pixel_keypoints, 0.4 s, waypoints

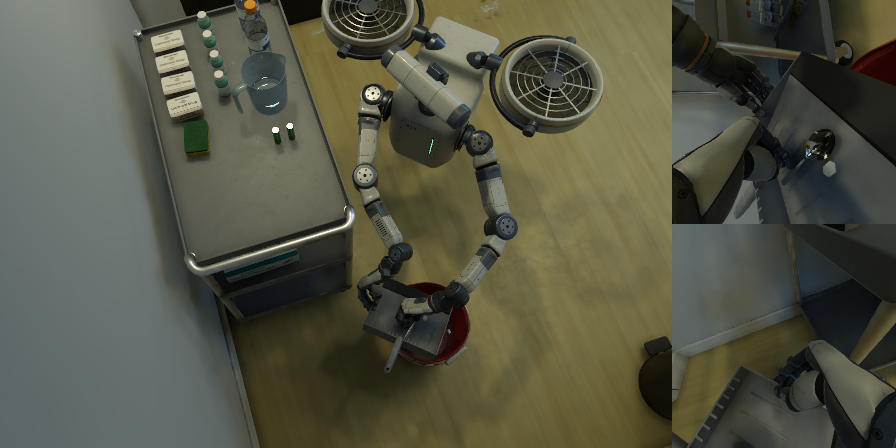R 112 268 1927, 8 93 36, -93 -6 37, 0, tips 14 38 124, 22 51 125, 4 53 125, -12 52 121, -28 51 109. L 223 328 1917, -28 84 47, 88 42 -22, 0, tips 9 -53 119, 19 -37 120, 6 -45 72, -9 -40 63, -21 -39 56. Camera 2300, -2 -36 -93

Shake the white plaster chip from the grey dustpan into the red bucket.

R531572500536622500530621500t505532484i499491496m501487493r501494498l500500500 L581605497572651496565645497t504511505i500486504m500501500r499500500l500500501
